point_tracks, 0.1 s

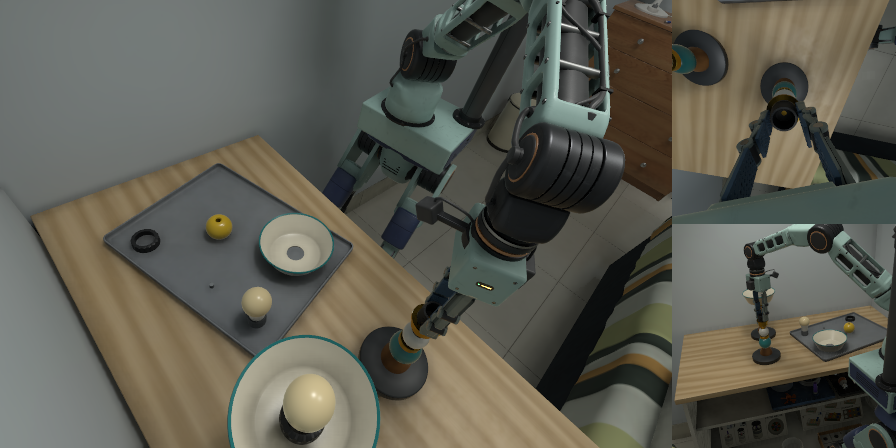R 147 131 511, -17 64 75, 32 -68 66, 38. Camera 667, 17 -64 -75
0: (472.5, 267.3, 0.421)
1: (431.7, 328.7, 0.492)
2: (437.0, 295.5, 0.530)

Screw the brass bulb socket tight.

0: (473.3, 266.5, 0.421)
1: (424.9, 320.8, 0.497)
2: (443.5, 301.6, 0.524)
